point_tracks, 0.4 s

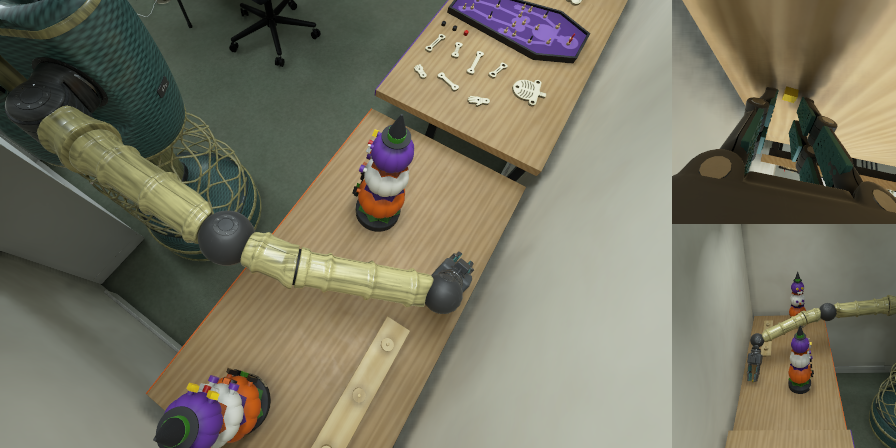R 347 115 938, 49 -17 86, -71 -65 27, 26. Base. Camera 947, -1 -38 -92
0: (450.4, 277.2, 0.835)
1: (465.2, 269.6, 0.932)
2: (451.9, 258.4, 0.945)
base: (0.000, 0.000, 0.000)

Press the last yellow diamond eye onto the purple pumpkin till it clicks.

0: (450.3, 276.9, 0.836)
1: (462.6, 267.3, 0.935)
2: (454.3, 260.3, 0.943)
